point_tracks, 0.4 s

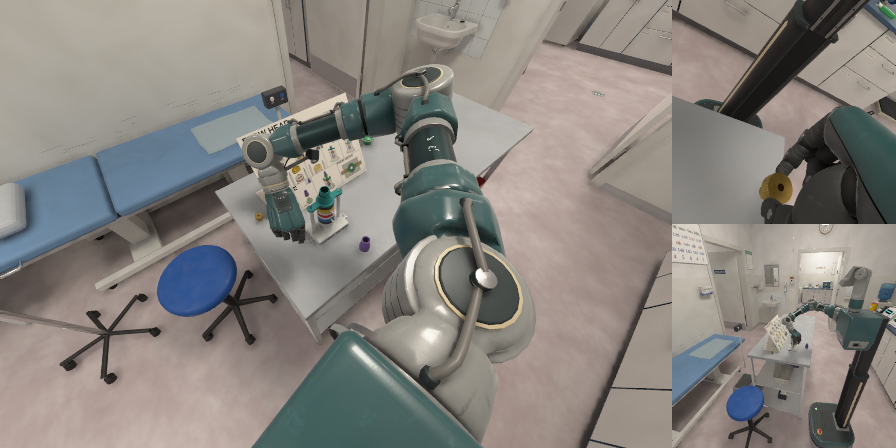R -100 28 590, 0 56 83, 39 76 -52, 11, tips 15 28 124, 15 64 125, 7 44 65, -9 41 58, -21 40 53. Base. Head -49 55. Camera 1509, 0 -57 -82
0: (289.5, 204.7, 0.491)
1: (295.4, 229.0, 0.598)
2: (298.8, 238.1, 0.582)
3: (0.015, 0.028, 0.124)
4: (0.015, 0.064, 0.125)
5: (0.007, 0.044, 0.065)
6: (-0.009, 0.041, 0.058)
7: (-0.021, 0.040, 0.053)
base: (0.000, 0.000, 0.000)
head: (-0.859, 0.966)

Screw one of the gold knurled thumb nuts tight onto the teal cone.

0: (301.5, 174.2, 0.477)
1: (308.4, 206.1, 0.582)
2: (306.3, 212.1, 0.571)
3: (0.016, 0.039, 0.121)
4: (0.017, 0.055, 0.122)
5: (0.007, 0.045, 0.063)
6: (-0.010, 0.042, 0.056)
7: (-0.021, 0.041, 0.051)
